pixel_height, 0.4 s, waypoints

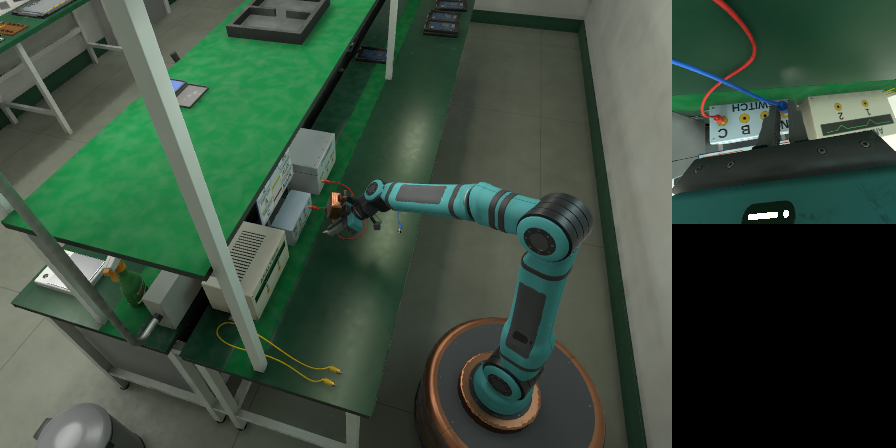R -42 1108 954, -72 69 -3, 4 0 -100, 12. Camera 1177, -2 75 66, 100 3 0

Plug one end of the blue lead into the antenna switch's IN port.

R315233057500536500488
